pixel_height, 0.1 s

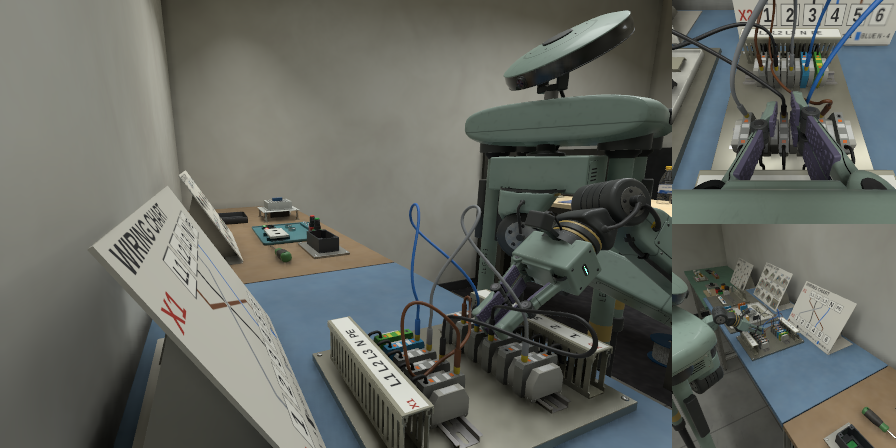R 212 220 423, -76 59 -29, -36 0 93, 16. Base. Camera 307, 0 19 98, 100 2 0

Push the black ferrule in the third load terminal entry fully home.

R498317090500500500501
